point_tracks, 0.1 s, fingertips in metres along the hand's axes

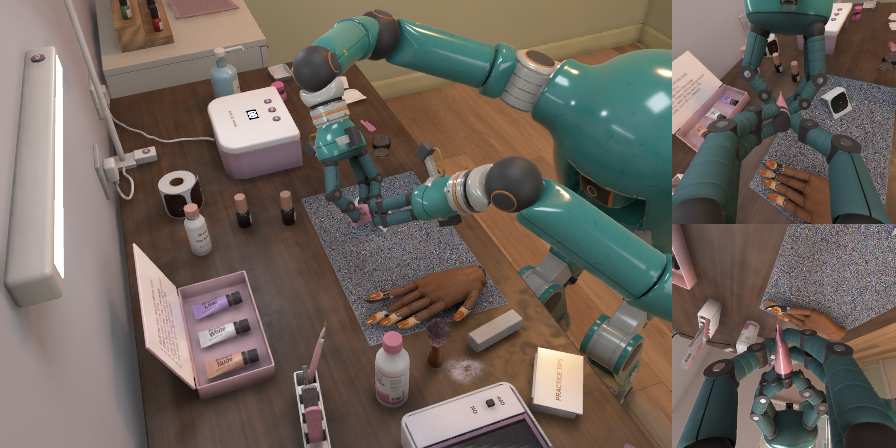R 40 -23 1010, 31 94 14, 70 -33 63, 6, tips 0 -15 145, 12 6 146, -12 11 145. L 76 -26 971, -64 10 76, 70 -33 63, 9, tips 0 13 145, 12 -12 146, -12 -14 146. Camera 818, -5 -74 -67
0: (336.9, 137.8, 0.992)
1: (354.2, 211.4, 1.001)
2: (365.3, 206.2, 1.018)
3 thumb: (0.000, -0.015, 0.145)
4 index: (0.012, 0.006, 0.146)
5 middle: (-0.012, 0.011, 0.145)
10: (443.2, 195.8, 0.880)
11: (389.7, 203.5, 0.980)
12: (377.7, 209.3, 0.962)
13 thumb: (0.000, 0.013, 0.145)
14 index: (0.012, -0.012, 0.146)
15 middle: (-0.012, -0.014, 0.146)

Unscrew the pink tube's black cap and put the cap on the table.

0: (339.9, 136.9, 0.996)
1: (355.2, 210.5, 1.003)
2: (363.8, 207.3, 1.016)
3 thumb: (0.000, 0.009, 0.132)
4 index: (0.012, -0.011, 0.137)
5 middle: (-0.012, -0.005, 0.138)
10: (443.1, 195.3, 0.879)
11: (387.0, 201.9, 0.976)
12: (380.5, 209.8, 0.965)
13 thumb: (0.000, 0.001, 0.140)
14 index: (0.012, -0.003, 0.143)
15 middle: (-0.012, -0.003, 0.142)
